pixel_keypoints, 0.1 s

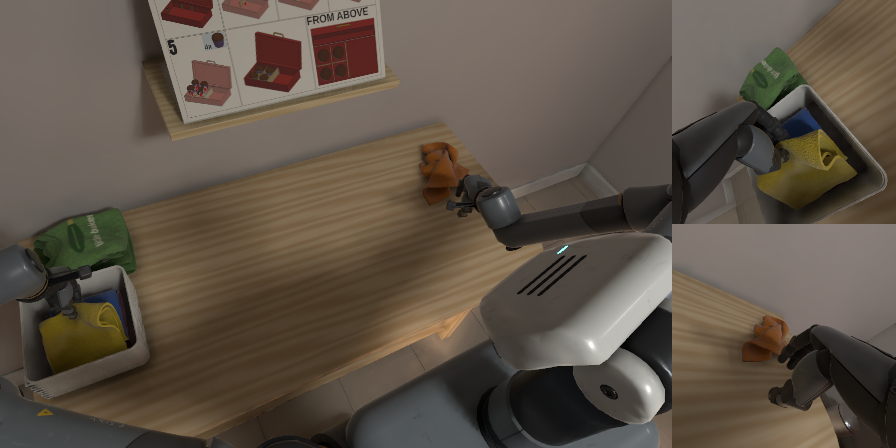R 327 -54 1160, -8 41 91, 17 -89 42, 40, tips 17 18 124, 26 75 125, 6 75 125, -15 75 121. L -506 169 866, 5 80 59, 43 52 -74, 0, tips 12 -44 121, 24 -57 124, 6 -62 125, -13 -54 121. Base. Camera 1757, 10 -58 -81

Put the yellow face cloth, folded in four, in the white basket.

R641433500623481501625454499t500500500i500500500m500500500r500500500 L214558509241629512241619511t509472485i498519491m500512494r500500500 B500500500
